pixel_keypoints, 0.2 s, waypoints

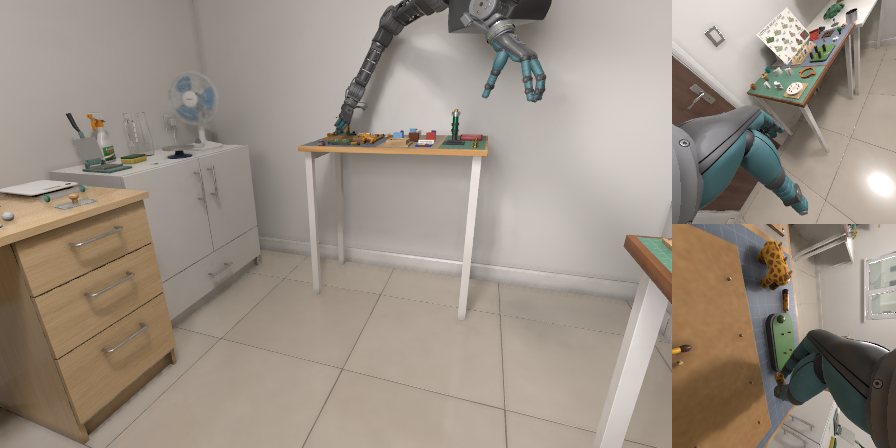R 4 -453 1804, -57 69 44, 3 55 -83, 2, tips 14 34 124, 16 58 126, 6 44 67, -10 42 59. L 412 -310 872, -5 93 36, -58 -32 75, 96, tips 15 12 123, 21 -106 124, 4 -106 125, -13 -107 122. Base. Camera 1063, -3 -94 -34

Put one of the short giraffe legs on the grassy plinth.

R513331496500361495500362501t501506498i501494498m500500500r500500499 L681223500 B500500500
